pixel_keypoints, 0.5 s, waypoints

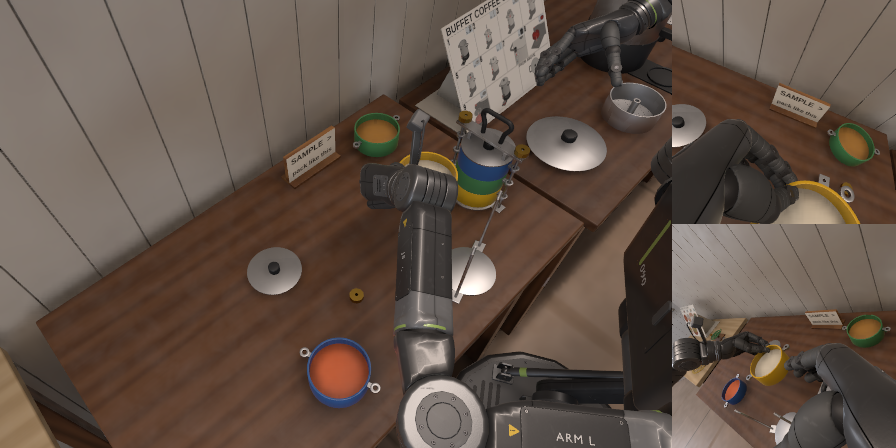R 412 -252 828, -35 92 -18, -87 -24 43, 96, tips 15 -12 123, 21 106 124, 4 106 125, -13 107 122, -28 104 102. L 110 -94 901, 41 -15 90, 91 6 -40, 0, tips 15 -39 124, 19 -51 125, 4 -54 125, -13 -51 121, -28 -49 109. Base. Camera 883, -1 -59 -81

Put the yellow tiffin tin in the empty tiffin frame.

R757190500777284500704273500t500500500i500500500m500500500r500500500l500500500 L571405459613422441604417446t506467483i500518491m500508496r501505498l500500500 B500500500
